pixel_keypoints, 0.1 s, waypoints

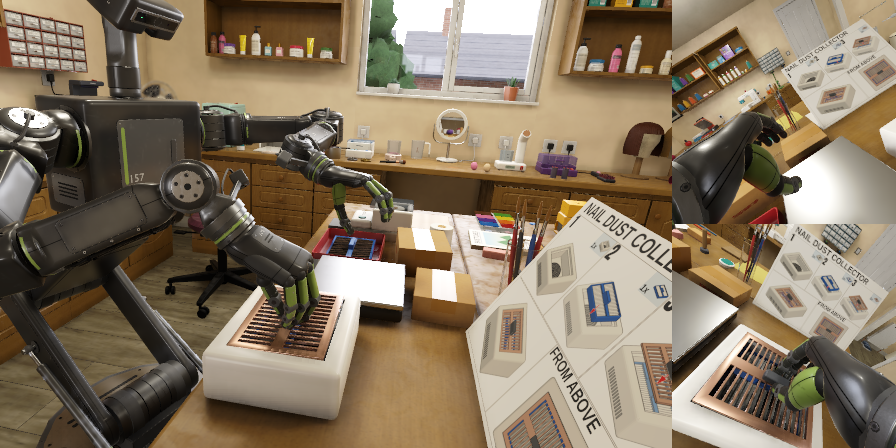R -63 123 609, 7 91 41, 98 1 -20, 9, tips 16 32 123, 22 56 126, 4 57 126, -12 49 122, -28 51 109. L 62 -4 857, 34 94 -3, -86 33 39, 64, tips 15 -7 124, 21 -86 125, 4 -86 125, -13 -87 122, -27 -89 109. Base. Camera 394, 6 -95 -30

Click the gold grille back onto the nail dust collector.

R449520508450631502462633506t502513496i498489497m500497499l500500500 L509413500511506502549484499t500500500m500500500r500501500l500500500 B500501500
